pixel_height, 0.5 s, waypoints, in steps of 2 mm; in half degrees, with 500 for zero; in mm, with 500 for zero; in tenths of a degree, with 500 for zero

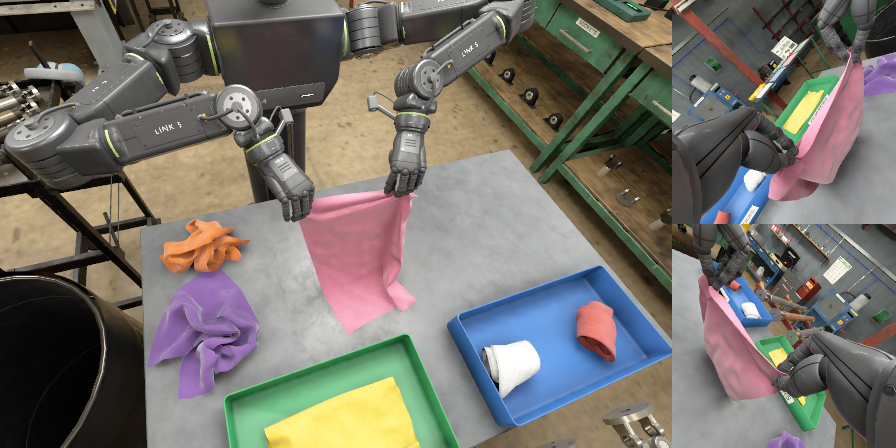R -21 497 354, 16 98 -15, 69 -22 -69, 0, tips 14 34 104, 18 42 106, 2 38 105, -11 38 102, -24 40 91. L 151 497 414, -3 98 -21, 11 21 97, 0, tips 11 -33 105, 21 -38 104, 1 -41 107, -11 -38 102, -23 -40 92. Base. Camera 1563, 7 83 55, 100 -8 0

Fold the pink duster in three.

R293203498526500527500t501516493i498489496m501496498r500501500l500500500 L371185498538501496501t503482492i495507497m503508496r500500500l500500500
